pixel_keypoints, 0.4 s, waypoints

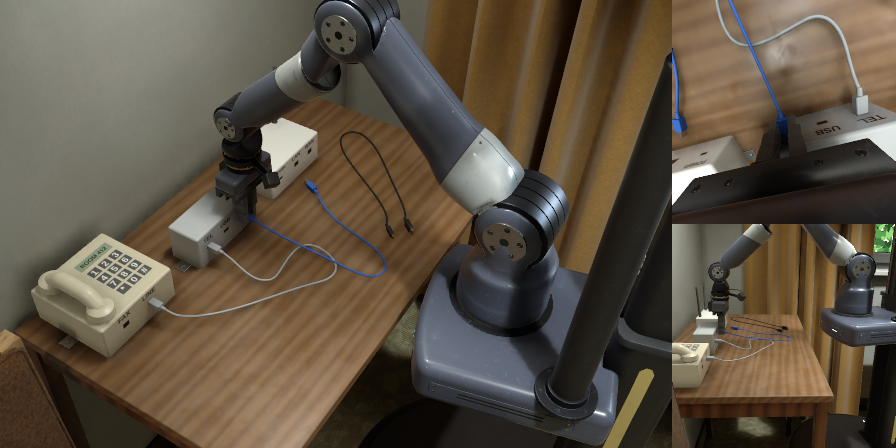R -170 -20 1483, -2 73 68, -53 57 -63, 13. Camera 1842, 2 -72 -69

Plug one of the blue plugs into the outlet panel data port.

R403407503410473502401485504
